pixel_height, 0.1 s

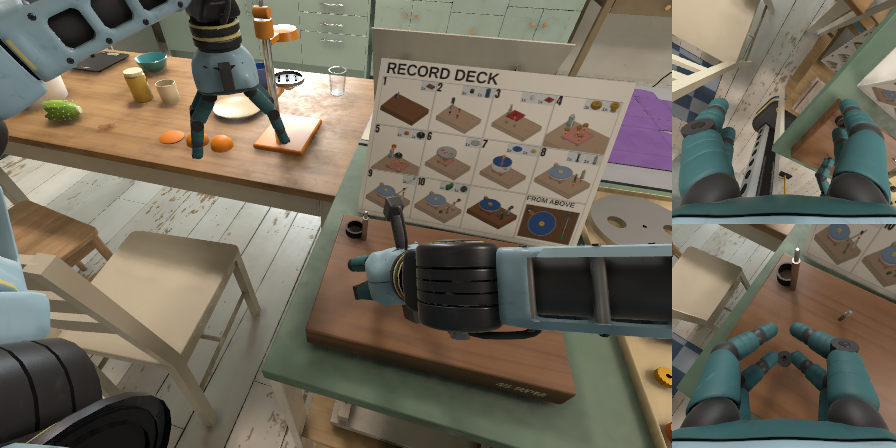R 63 400 292, -17 77 62, 96 0 27, 11, tips 19 -14 131, 19 14 131, -19 14 131, -19 -14 130. L -151 278 460, -1 100 0, 95 1 32, 112, tips 19 66 131, 19 -66 131, -19 -66 131, -19 66 131. Base. Camera 492, 0 72 70, 100 0 0

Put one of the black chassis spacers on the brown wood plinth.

R376276075500500500501t500500500i500501501m500490496r500510496 L239136214i500500500 B500500500
